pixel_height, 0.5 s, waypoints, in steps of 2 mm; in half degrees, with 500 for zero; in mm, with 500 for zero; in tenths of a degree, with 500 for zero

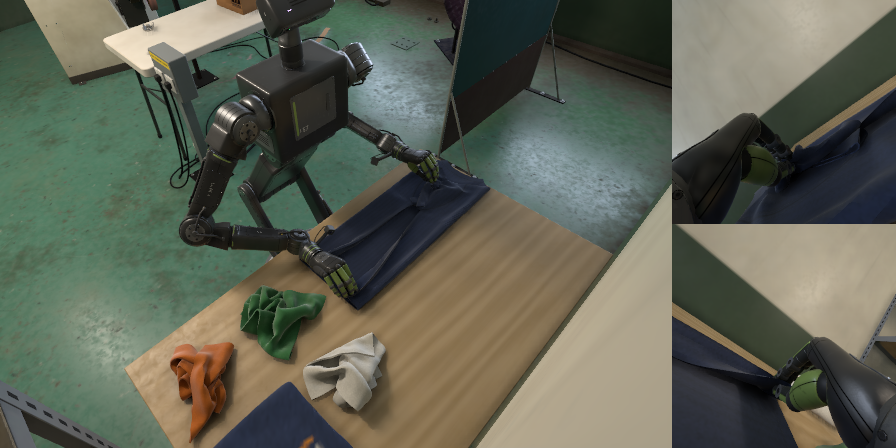R -1 1009 629, 55 59 -60, 39 -81 -43, 0, tips 15 37 124, 22 52 126, 5 53 126, -13 47 121, -28 49 109. L 284 1003 1055, 56 58 -58, -39 81 43, 0, tips 14 -38 125, 21 -50 126, 6 -50 127, -13 -47 122, -27 -49 109. Base. Camera 1849, -3 76 65, 100 5 0

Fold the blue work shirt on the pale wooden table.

R349286420500499500517t500487499i499516500m499514499r499524502l500522501 L428178424500501500517t502512499i500481501m498481499r499478501l498477501 B500500500
